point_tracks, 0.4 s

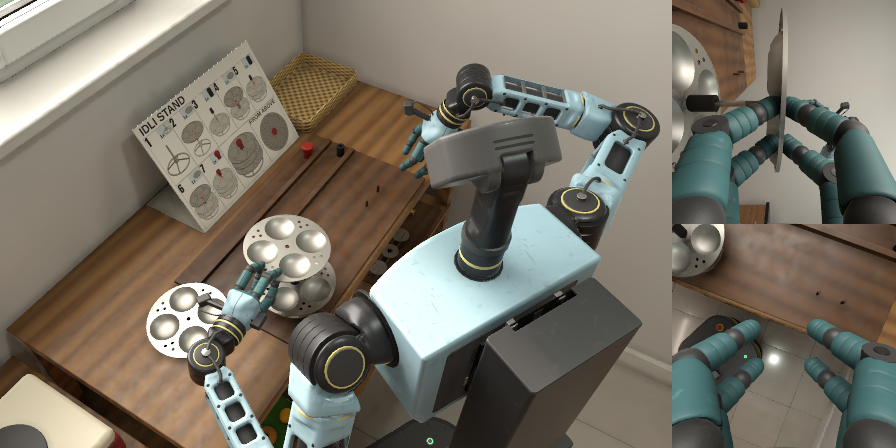R 166 -135 1298, -43 56 70, 17 -72 68, 36, tips 19 -26 131, 19 26 131, -19 26 131, -19 -26 131. L -133 94 1193, 43 -68 59, 0 -65 -76, 0, tips 18 4 129, 19 -8 130, -19 -11 130, -19 2 129. Base. Camera 1127, 0 -66 -75
0: (443.4, 122.2, 1.213)
1: (411.2, 168.7, 1.279)
2: (413.3, 152.0, 1.317)
3: (0.019, -0.026, 0.131)
4: (0.019, 0.026, 0.131)
5: (-0.019, 0.026, 0.131)
6: (-0.019, -0.026, 0.131)
10: (235.9, 317.4, 1.123)
11: (267.3, 267.3, 1.186)
12: (268.2, 273.3, 1.201)
13: (0.018, 0.004, 0.129)
14: (0.019, -0.008, 0.130)
15: (-0.019, -0.011, 0.130)
16: (-0.019, 0.002, 0.129)
base: (0.000, 0.000, 0.000)

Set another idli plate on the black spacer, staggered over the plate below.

0: (443.4, 122.1, 1.214)
1: (411.2, 168.6, 1.279)
2: (413.3, 151.8, 1.317)
3: (0.019, -0.027, 0.131)
4: (0.019, 0.027, 0.131)
10: (239.7, 323.2, 1.121)
11: (271.3, 272.5, 1.183)
12: (272.1, 278.4, 1.198)
13: (0.019, -0.014, 0.117)
14: (0.019, 0.023, 0.109)
15: (-0.019, 0.019, 0.111)
16: (-0.019, -0.027, 0.107)
